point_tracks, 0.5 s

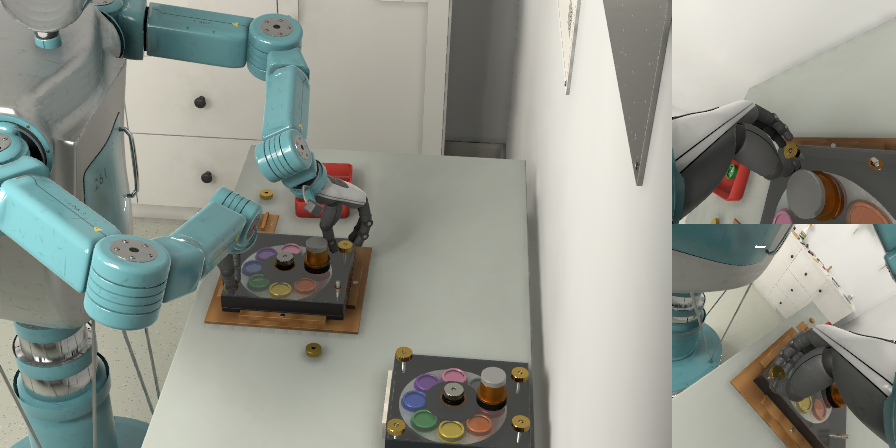R -168 92 1790, 1 83 56, -7 -56 82, 16, tips 15 32 123, 23 63 125, 6 62 125. L 15 29 1874, 1 82 57, -83 32 -46, 28, tips 15 -26 124, 24 -68 125, 7 -68 125. Base. Camera 1150, -1 -82 -57
0: (225.2, 218.3, 1.722)
1: (229.6, 287.4, 1.775)
2: (229.8, 273.8, 1.804)
3: (0.015, 0.032, 0.123)
4: (0.023, 0.063, 0.125)
5: (0.006, 0.062, 0.125)
10: (343.8, 179.4, 1.806)
11: (332.3, 244.8, 1.863)
12: (355.6, 235.4, 1.885)
13: (0.015, -0.026, 0.124)
14: (0.024, -0.068, 0.125)
15: (0.007, -0.068, 0.125)
base: (0.000, 0.000, 0.000)

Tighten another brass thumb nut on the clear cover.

0: (224.6, 217.9, 1.723)
1: (224.5, 283.3, 1.783)
2: (233.6, 277.0, 1.797)
3: (0.017, 0.044, 0.120)
4: (0.023, 0.058, 0.123)
5: (0.006, 0.057, 0.123)
10: (343.5, 180.6, 1.807)
11: (340.7, 248.6, 1.858)
12: (346.3, 233.9, 1.893)
13: (0.015, -0.029, 0.124)
14: (0.024, -0.067, 0.125)
15: (0.007, -0.067, 0.125)
